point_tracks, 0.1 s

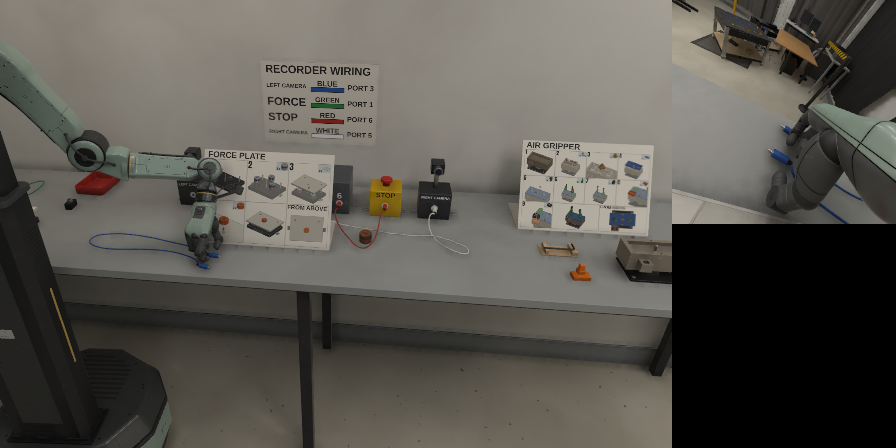R -384 96 1601, 9 87 48, -28 49 -83, 30, tips 21 22 130, 22 89 131, 8 52 89, -13 49 80. Base. Camera 1720, 0 -86 -51
0: (202.3, 220.3, 1.543)
1: (214.5, 249.9, 1.622)
2: (206.8, 258.6, 1.581)
3: (0.021, 0.022, 0.130)
4: (0.022, 0.089, 0.131)
5: (0.008, 0.052, 0.089)
6: (-0.013, 0.049, 0.080)
base: (0.000, 0.000, 0.000)

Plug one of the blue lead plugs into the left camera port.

0: (202.6, 222.7, 1.547)
1: (214.4, 252.6, 1.624)
2: (207.6, 260.3, 1.587)
3: (0.022, 0.025, 0.129)
4: (0.023, 0.085, 0.131)
